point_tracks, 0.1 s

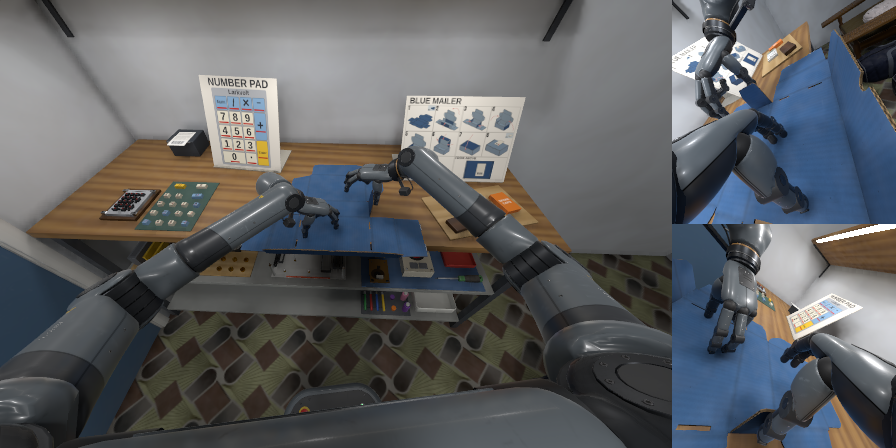R 83 -102 751, -26 53 81, -87 -49 4, 91, tips 16 -12 122, 28 93 125, 6 99 125, -13 40 67. L -49 15 723, 2 65 76, -90 34 -27, 86, tips 17 6 123, 28 -96 125, 6 -97 123, -13 -40 65. Base. Head -6 49. Camera 1434, 0 -65 -76
0: (373.7, 166.3, 0.654)
1: (374.2, 200.6, 0.749)
2: (345.1, 184.5, 0.754)
3: (0.016, -0.012, 0.122)
4: (0.028, 0.093, 0.125)
5: (0.006, 0.099, 0.125)
6: (-0.013, 0.040, 0.067)
10: (316.6, 200.6, 0.632)
11: (304.3, 233.5, 0.709)
12: (334.5, 222.2, 0.737)
13: (0.017, 0.006, 0.123)
14: (0.028, -0.096, 0.125)
15: (0.006, -0.097, 0.123)
16: (-0.013, -0.040, 0.065)
base: (0.000, 0.000, 0.000)
head: (-0.100, 0.862)

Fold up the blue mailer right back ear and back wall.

0: (370.9, 164.7, 0.656)
1: (371.3, 198.9, 0.751)
2: (343.2, 183.4, 0.756)
3: (0.017, -0.012, 0.122)
4: (0.028, 0.088, 0.125)
5: (0.006, 0.094, 0.125)
10: (316.0, 205.0, 0.645)
11: (304.4, 237.1, 0.720)
12: (333.2, 226.4, 0.748)
13: (0.017, 0.002, 0.124)
14: (0.028, -0.096, 0.124)
15: (0.006, -0.097, 0.125)
head: (-0.102, 0.862)
